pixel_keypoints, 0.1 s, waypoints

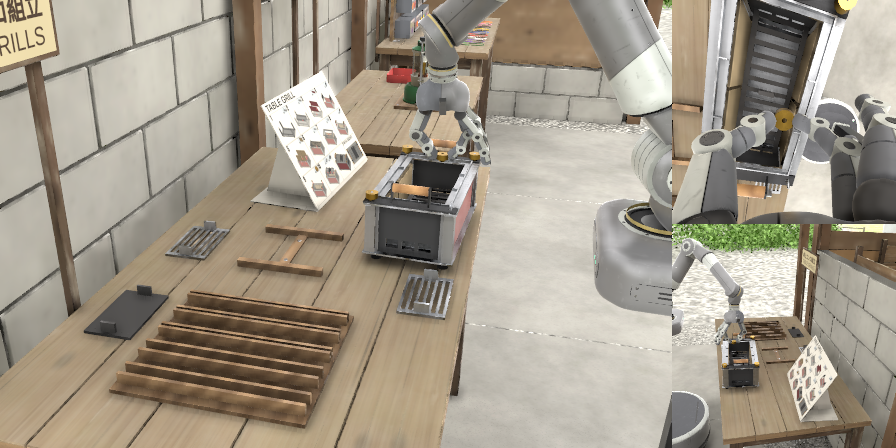R 239 -164 1587, 8 82 57, 99 0 -15, 19, tips 0 -22 175, 30 95 177, 0 20 177, -30 94 176. Base. Camera 724, 1 -91 -41

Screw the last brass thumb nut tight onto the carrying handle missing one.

R611323475602398474612395480t500526488i500500500m500460478r500500500 B500500500
